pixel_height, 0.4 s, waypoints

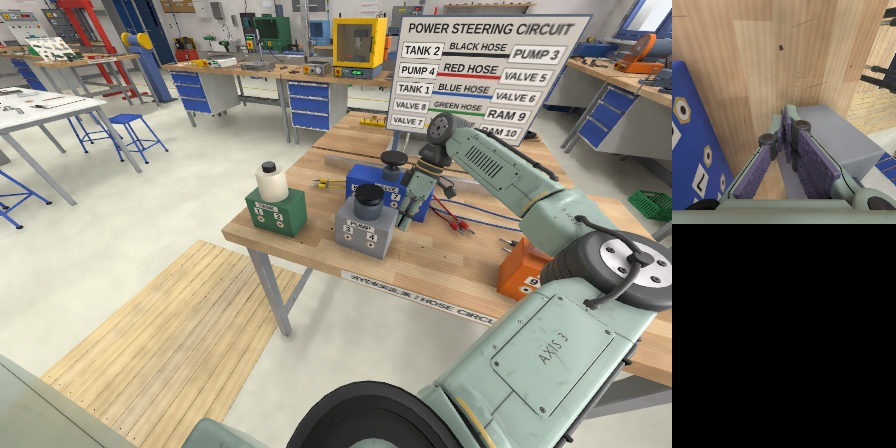R 176 415 459, -31 93 -20, -35 -31 -89, 1. Base. Head 22 42. Camera 472, 0 68 74, 100 0 0

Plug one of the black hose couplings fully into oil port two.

R398225059499505502504 B500501500
